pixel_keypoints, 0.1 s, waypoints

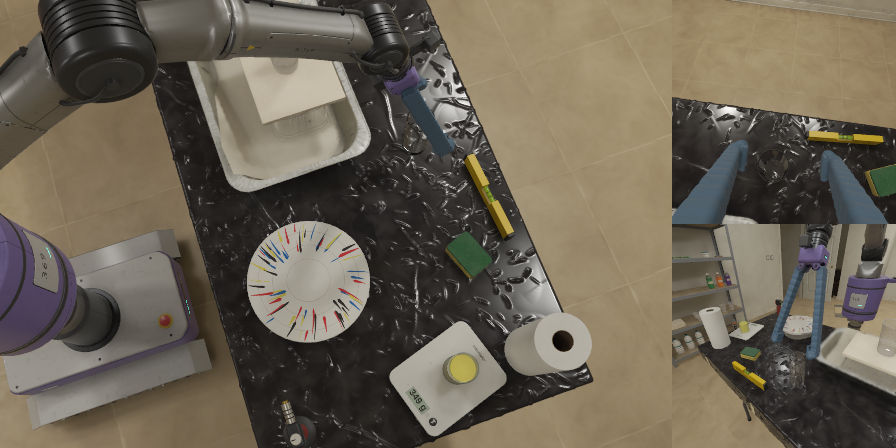R 205 -239 1399, 34 14 93, 34 90 -26, 129. Camera 1479, 0 -27 -96

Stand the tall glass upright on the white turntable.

R570325552570308547595391549
